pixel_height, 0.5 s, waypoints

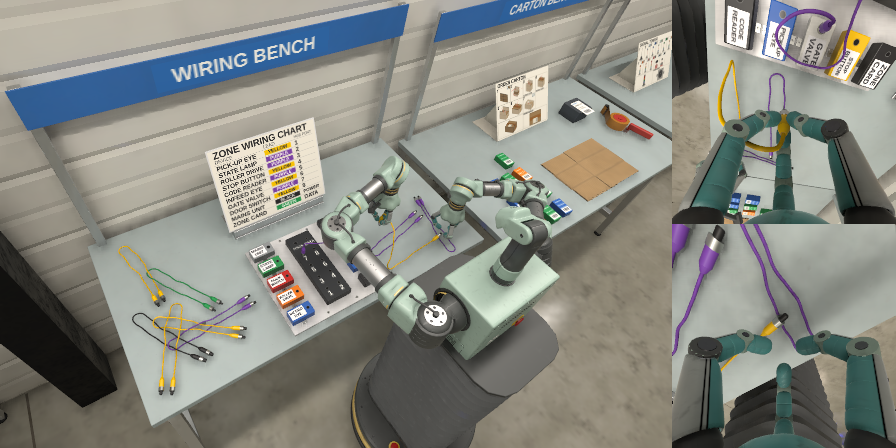R 542 1269 1034, 0 100 0, 84 0 -55, 30, tips 0 -23 133, 19 12 133, -20 12 133. L 264 1145 974, -1 100 0, -98 -1 19, 9, tips 0 12 147, 11 -6 147, -11 -7 146. Base. Camera 1332, 7 77 63, 100 -9 0

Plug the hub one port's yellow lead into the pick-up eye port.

R443230063500500500499t500500500i500500500m500500500 L380217187500500500491t500487494i483510490m514508492 B500500500
